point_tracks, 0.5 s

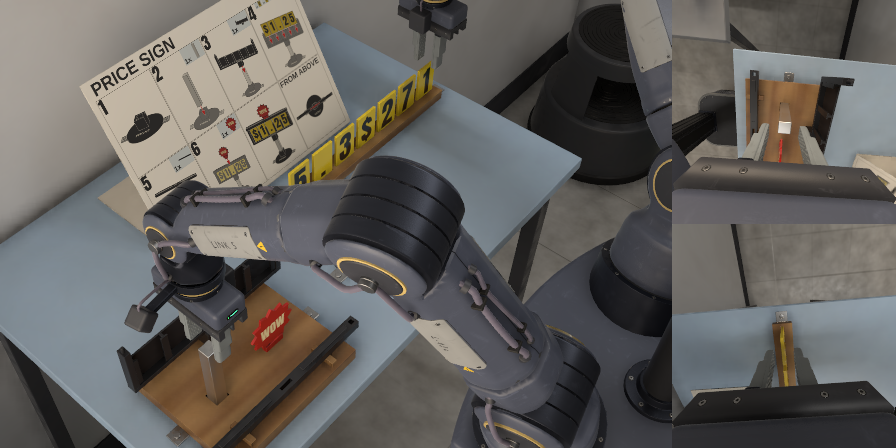R 162 -295 1566, 0 66 75, 76 49 -43, 27. L -160 144 1110, 0 66 75, -76 -49 43, 42. Base. Camera 1086, 0 -66 -75
0: (432.7, -2.8, 1.476)
1: (416.2, 49.8, 1.576)
2: (437.8, 60.8, 1.556)
10: (195.6, 280.0, 1.019)
11: (189.5, 325.4, 1.123)
12: (223.9, 352.6, 1.096)
base: (0.000, 0.000, 0.000)

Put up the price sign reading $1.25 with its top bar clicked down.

0: (432.6, -2.7, 1.476)
1: (416.2, 49.9, 1.576)
2: (437.8, 60.9, 1.556)
10: (197.2, 287.3, 1.029)
11: (191.0, 331.7, 1.133)
12: (225.2, 358.7, 1.106)
